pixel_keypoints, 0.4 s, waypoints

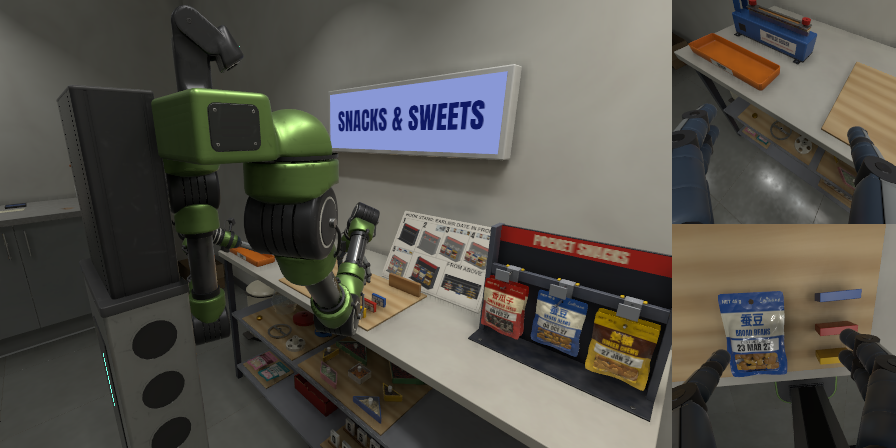R 58 177 1160, 7 95 29, 67 18 -72, 111, tips 0 -65 146, 12 63 147, -12 64 147. L -359 98 1285, 25 35 90, 95 7 -29, 126, tips 0 75 145, 12 -74 147, -12 -74 147. Base. Camera 591, -1 -96 -26

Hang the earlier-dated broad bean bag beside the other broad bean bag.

R506538551494576538516591548i500500500m500500500 L391522500424539500392533500 B500500500
